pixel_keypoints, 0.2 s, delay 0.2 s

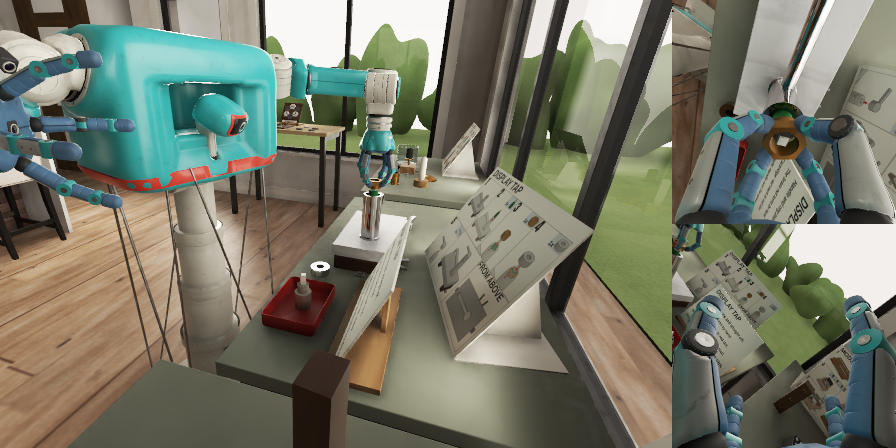R -246 -92 350, 97 2 24, 22 41 -89, 126, tips 0 -73 123, 72 0 123, 0 72 123, -72 0 123. L 97 -108 839, -3 92 38, 66 -27 70, 29, tips 0 21 123, 21 0 123, 0 -21 122, -21 0 122. Base. Camera 439, 4 -92 -38

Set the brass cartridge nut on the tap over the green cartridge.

R132352500 L541365503540436497533440510t500479489i469500481m501529483r529500483 B500500500
